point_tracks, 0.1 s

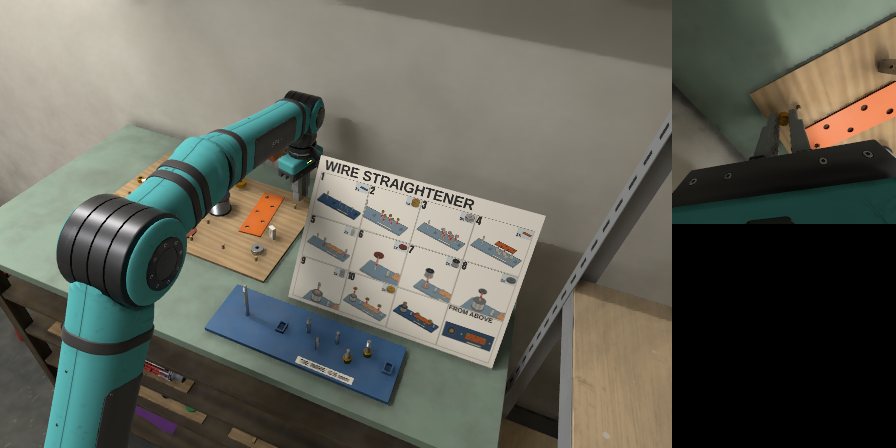R -88 -77 1158, -6 74 67, -60 50 -62, 15. Camera 763, 7 -74 -67
0: (300.4, 151.8, 1.078)
1: (304.2, 189.1, 1.169)
2: (295.2, 195.5, 1.148)

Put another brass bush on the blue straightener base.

0: (277.4, 155.6, 1.030)
1: (282.3, 194.9, 1.118)
2: (274.4, 200.3, 1.101)
